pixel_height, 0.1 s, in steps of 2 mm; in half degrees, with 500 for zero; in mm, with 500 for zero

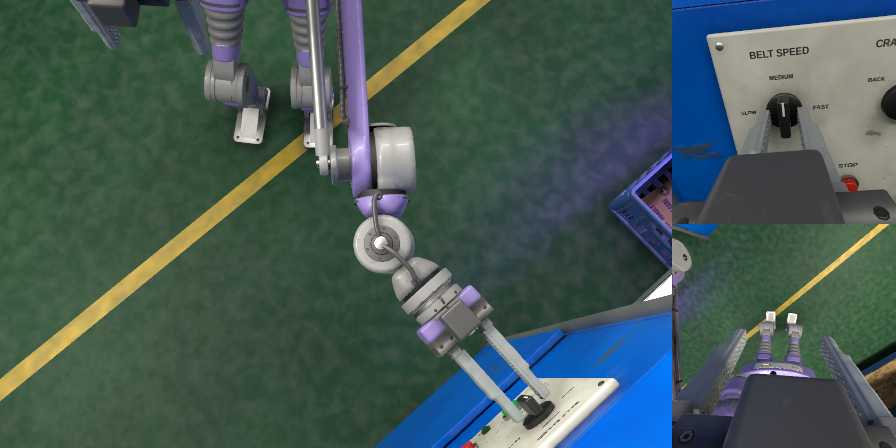R -188 635 334, 0 100 0, -100 0 7, 80. L 206 809 -24, 66 0 -75, -75 0 -66, 28. Camera 1908, -1 98 22, 100 1 0

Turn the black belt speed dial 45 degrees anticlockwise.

R155038637 L525399550500500500472
